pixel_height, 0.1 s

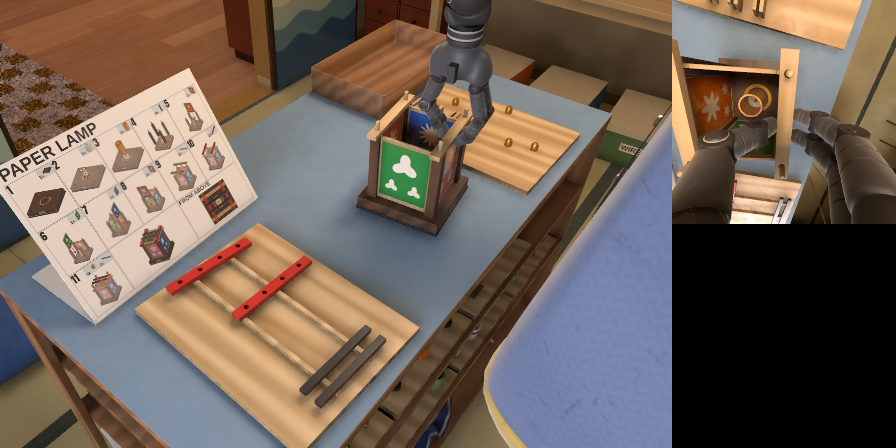R 225 600 917, 3 100 -2, 87 -4 -50, 15, tips 0 -18 176, 15 19 177, -15 19 177. Base. Camera 797, 0 68 74, 100 0 0

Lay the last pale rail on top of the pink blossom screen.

R452130196500500500503t500498500i500503500m500503500 B500500500
